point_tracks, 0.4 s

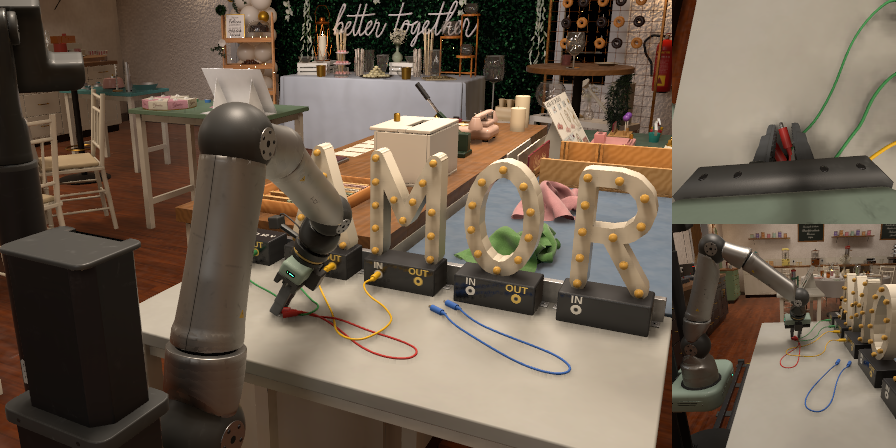R -108 158 1305, -44 79 43, 37 -28 89, 21. Base. Camera 1353, -1 -96 -30
0: (305.5, 257.2, 1.253)
1: (274.6, 308.7, 1.287)
2: (284.1, 300.4, 1.324)
base: (0.000, 0.000, 0.000)

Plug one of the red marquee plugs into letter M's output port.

0: (311.0, 257.9, 1.250)
1: (279.9, 309.5, 1.283)
2: (289.3, 301.2, 1.320)
